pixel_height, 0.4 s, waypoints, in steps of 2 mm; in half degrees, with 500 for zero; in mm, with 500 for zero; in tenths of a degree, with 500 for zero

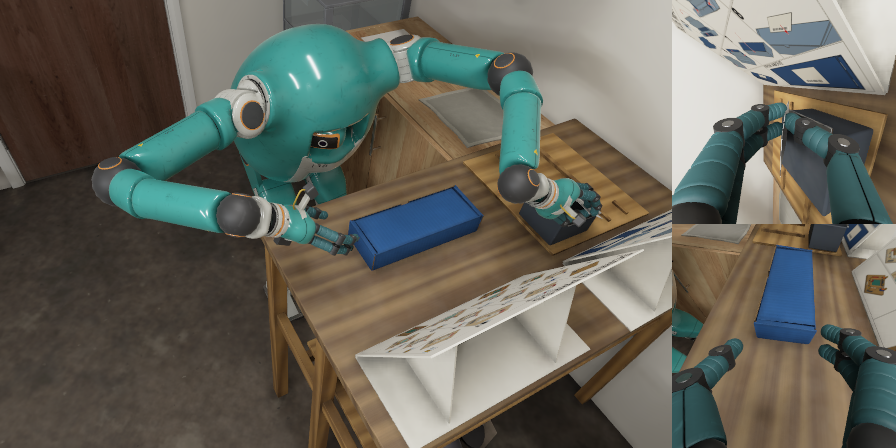R 50 747 655, 72 56 40, 56 -13 -82, 81, tips 0 -53 145, 12 46 147, -12 45 146. L 575 727 721, 85 48 22, -43 87 -22, 0, tips 0 8 145, 12 -5 146, -12 -6 146. Base. Camera 1716, 5 74 67, 100 -7 0

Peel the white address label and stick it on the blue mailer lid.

R341224488490494508486t500507500i500492500m500492500 L579193513497531508501t500493497i500507497m500507497 B500500500
